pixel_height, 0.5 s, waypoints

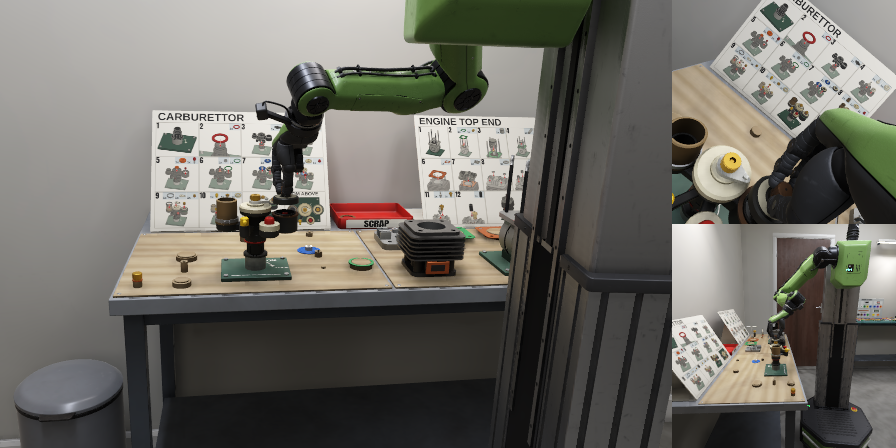R -86 251 1122, -1 100 4, -30 -4 95, 6, tips 16 35 123, 24 56 125, 4 56 124, -10 41 58. Base. Camera 414, 1 27 96, 100 -4 0

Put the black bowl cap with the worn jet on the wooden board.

R284185168501500500494t502526488i497484493m501486492r500500499 B500500500
